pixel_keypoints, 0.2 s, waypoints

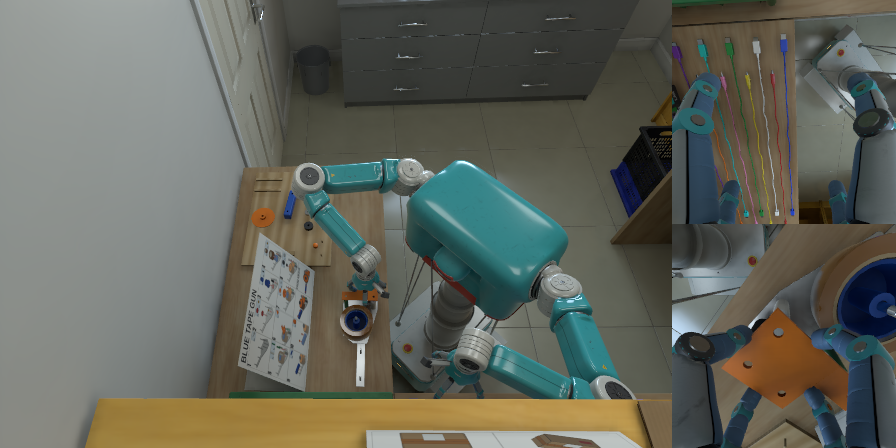R 98 218 1511, 5 54 84, -100 -3 9, 65, tips 0 -43 123, 39 0 123, 0 35 123, -38 0 123. L 300 379 1136, 5 55 83, -66 -61 44, 126, tips 0 73 123, 73 0 123, 0 -73 123, -73 0 123. Camera 1476, -5 -55 -83

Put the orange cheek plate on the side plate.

R528574502539599501519597501t500515497i479498494m500482494r521498494 L628705500597694500642760500
